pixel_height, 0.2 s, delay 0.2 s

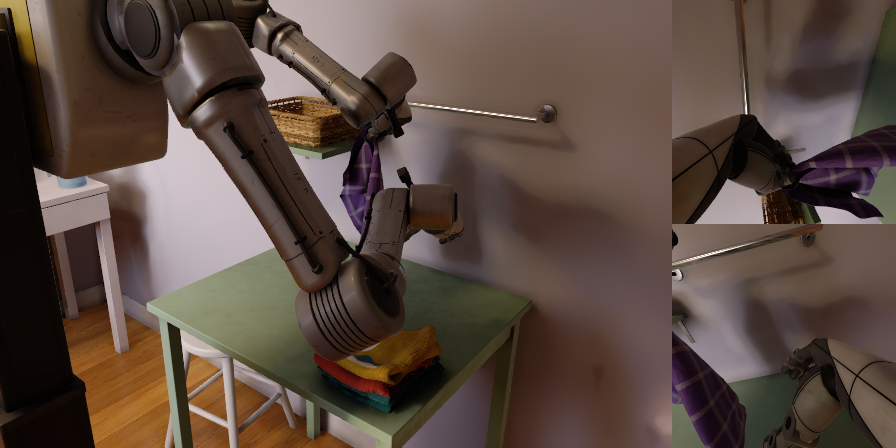R 173 445 1086, -38 68 63, 85 0 52, 84, tips 10 0 134, 25 101 135, 6 101 135, -11 102 131. L 81 270 1227, -51 63 59, -75 0 -66, 0, tips 18 -46 135, 26 -57 136, 5 -54 136, -11 -51 131. Base. Camera 662, 0 36 93, 100 0 0

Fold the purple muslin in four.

R411236210500521500499t500500500i500499500m500500500r500500500 L376133393500495499500t504469485i494521490m501511494 B500500500
